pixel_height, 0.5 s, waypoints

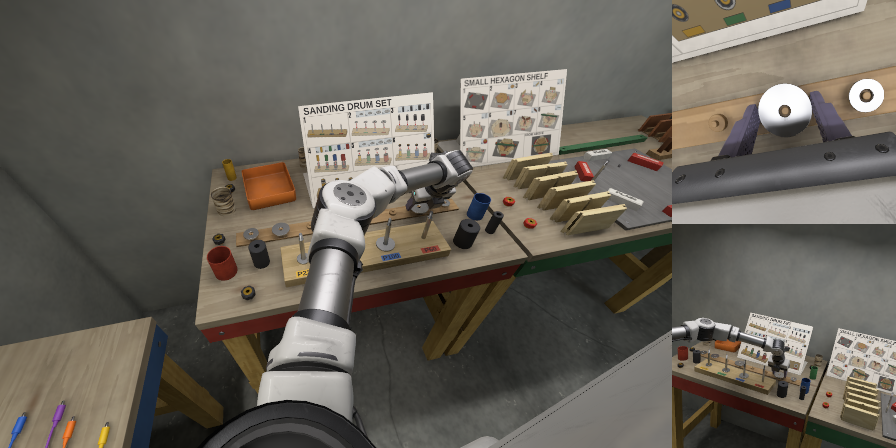R 256 601 671, -10 90 43, 97 0 24, 58. Base. Head -24 46. Camera 629, 0 71 70, 100 0 0

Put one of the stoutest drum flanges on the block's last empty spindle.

R422193077500501500490
